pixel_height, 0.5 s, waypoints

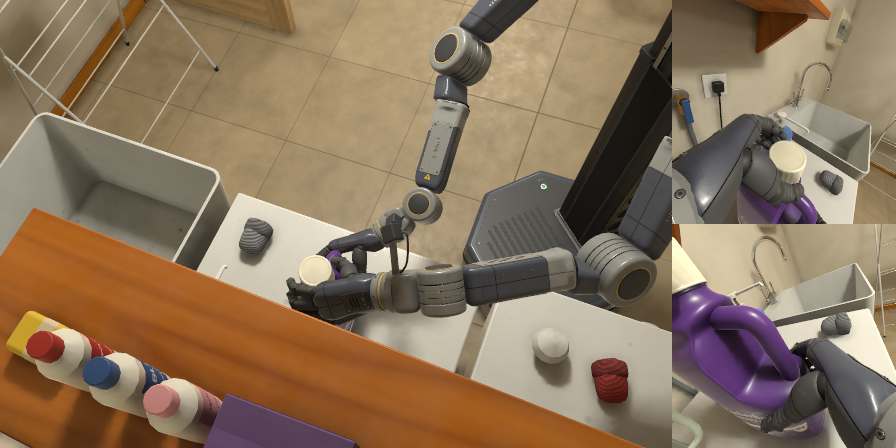R -126 1125 386, -35 48 -81, -92 -2 39, 81, tips 15 -6 125, 21 90 126, 4 90 126, -13 89 122, -28 89 109. L -139 941 348, -49 64 59, 84 15 53, 68, tips 15 -5 124, 21 -88 126, 3 -88 125, -13 -89 121, -28 -90 109. Camera 1214, -10 90 42, 99 11 0

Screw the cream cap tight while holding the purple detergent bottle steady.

R333287090500501499485t502528503i499480499m501490499r500495500l500500500 L314273275500433501501t500500500i500499500m500499500r500500500l500500500
